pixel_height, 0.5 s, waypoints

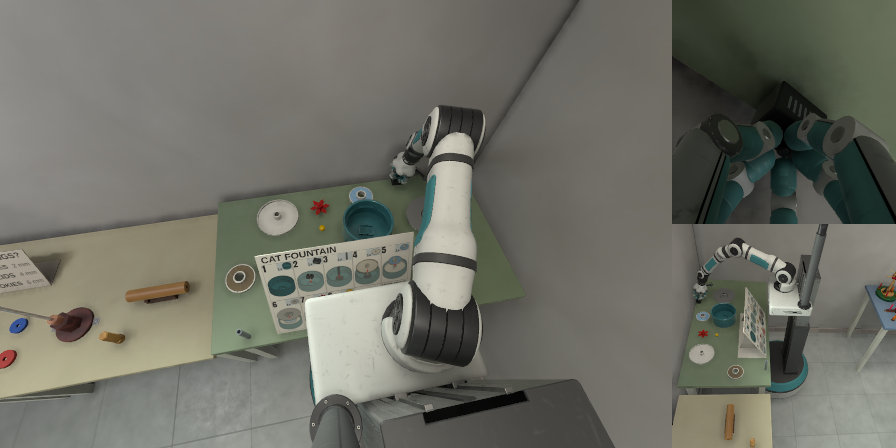R 273 905 767, -5 96 28, -99 -9 12, 13, tips 0 -16 147, 14 -4 147, 8 11 147, -8 11 147, -14 -4 147. Base. Head -10 60. Camera 957, 0 87 50, 100 0 0

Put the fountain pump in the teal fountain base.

R398174052500500500487t500508497i492503497m494492496r506492497l510503497 B500500500
